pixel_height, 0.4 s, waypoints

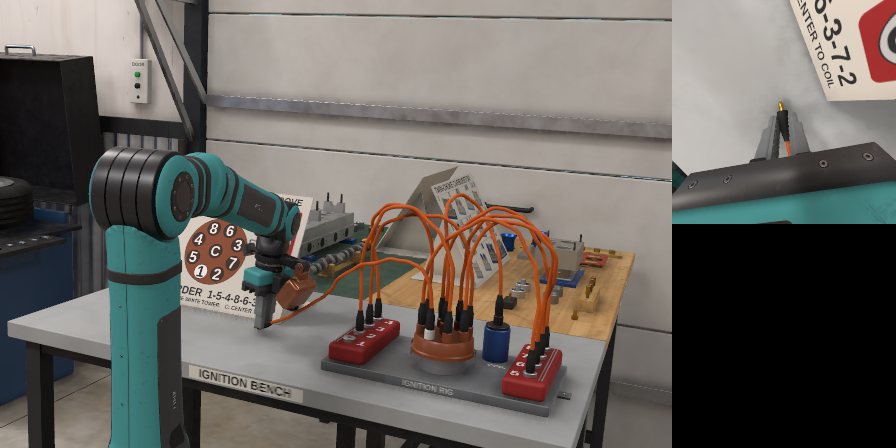R -128 512 1582, -9 99 7, 61 0 80, 14. Base. Camera 539, 1 18 98, 100 -5 0

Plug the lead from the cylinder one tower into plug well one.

R278296095484472473486
